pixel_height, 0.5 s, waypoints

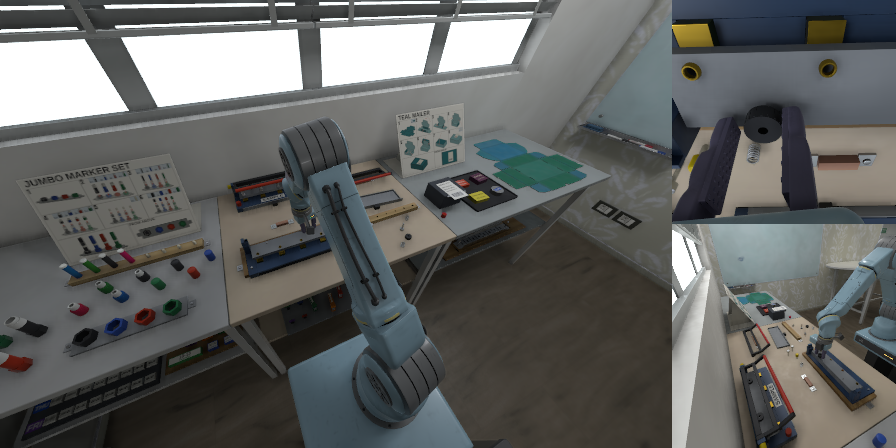R -115 607 563, 0 100 0, -82 0 -57, 32. Head -23 46. Camera 669, 0 72 70, 100 0 0

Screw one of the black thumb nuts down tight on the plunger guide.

R307229062500375500500 E500500
